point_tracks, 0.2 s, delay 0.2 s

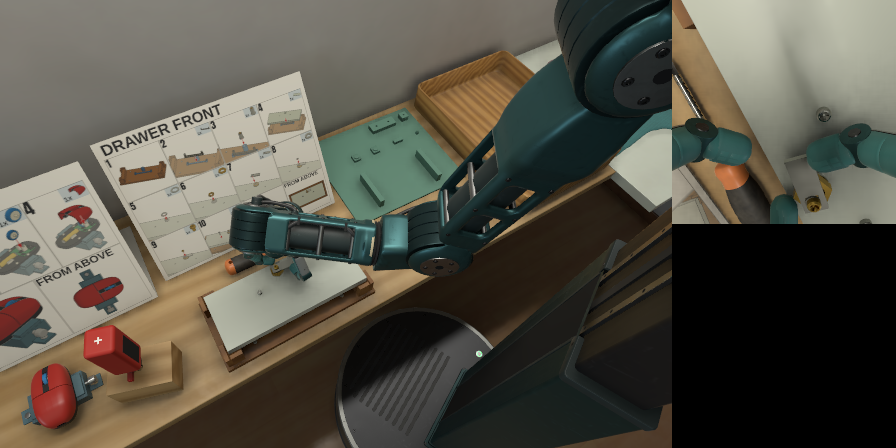R -96 73 861, -2 53 85, -39 78 -49, 41, tips 0 -31 136, 21 12 134, -27 16 137. Base. Camera 831, 3 -53 -85
0: (281.2, 228.5, 0.759)
1: (293.2, 247.5, 0.876)
2: (279.4, 273.0, 0.846)
3: (0.000, -0.031, 0.136)
4: (0.021, 0.012, 0.134)
5: (-0.027, 0.016, 0.137)
base: (0.000, 0.000, 0.000)

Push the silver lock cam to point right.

0: (281.0, 228.3, 0.758)
1: (290.9, 250.8, 0.871)
2: (280.8, 269.3, 0.848)
4: (0.010, 0.006, 0.126)
5: (-0.027, 0.016, 0.136)
